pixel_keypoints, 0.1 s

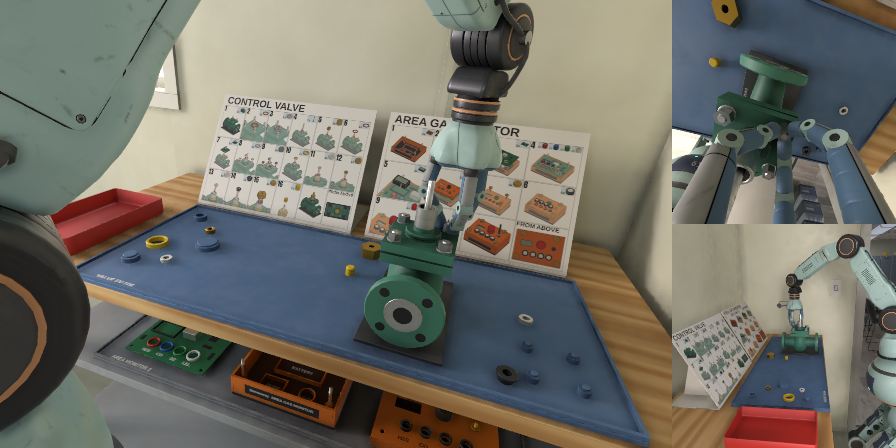R 173 -3 566, -8 91 41, 85 27 -45, 10, tips 0 -13 146, 12 6 146, -11 7 146. Base. Camera 1238, 6 -91 -41

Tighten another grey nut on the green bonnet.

R630377499595488511631503487t501531478i460484464m534473464 B500500500
